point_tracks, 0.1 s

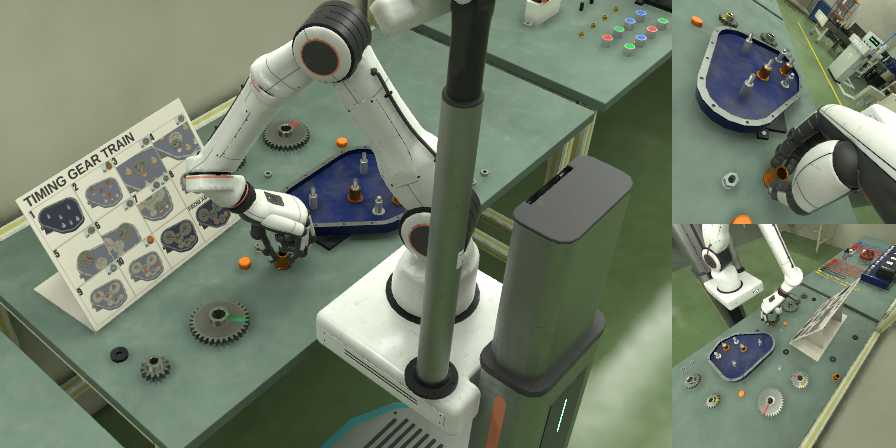R -113 59 1854, 0 74 67, 95 -20 22, 16, tips 21 47 177, 34 83 179, 9 85 178, -14 57 92, -30 56 82. Base. Camera 1322, 0 -74 -67
0: (278.6, 208.0, 1.774)
1: (272.6, 253.1, 1.850)
2: (289.2, 249.6, 1.858)
3: (0.021, 0.047, 0.177)
4: (0.034, 0.083, 0.179)
5: (0.009, 0.085, 0.178)
6: (-0.014, 0.057, 0.092)
7: (-0.030, 0.056, 0.082)
base: (0.000, 0.000, 0.000)

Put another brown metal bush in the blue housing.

0: (278.5, 206.7, 1.772)
1: (276.0, 251.2, 1.849)
2: (285.6, 249.2, 1.854)
3: (0.022, 0.061, 0.173)
4: (0.032, 0.075, 0.176)
5: (0.009, 0.079, 0.175)
6: (-0.014, 0.057, 0.088)
7: (-0.029, 0.057, 0.078)
